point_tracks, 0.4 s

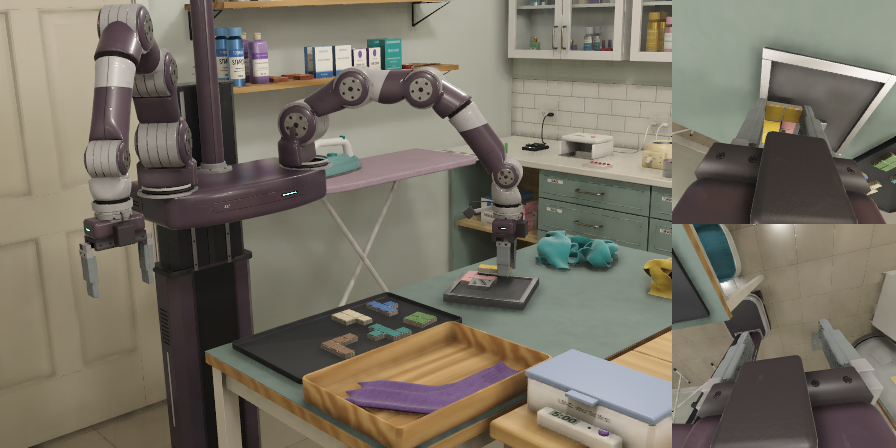R -384 105 1473, 4 97 26, -77 19 -61, 94. L 401 101 1941, 4 97 26, -41 25 -88, 50. Base. Camera 656, -4 -97 -25
0: (112.8, 216.6, 1.443)
1: (148.8, 274.5, 1.508)
2: (89.4, 289.4, 1.439)
10: (506.1, 216.6, 1.910)
11: (502.1, 270.5, 1.910)
12: (508.9, 261.7, 1.972)
base: (0.000, 0.000, 0.000)

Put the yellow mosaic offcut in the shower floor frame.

0: (112.7, 216.6, 1.443)
1: (148.8, 274.4, 1.508)
2: (89.5, 289.4, 1.439)
10: (505.6, 219.5, 1.911)
11: (502.1, 272.8, 1.915)
12: (507.9, 265.1, 1.968)
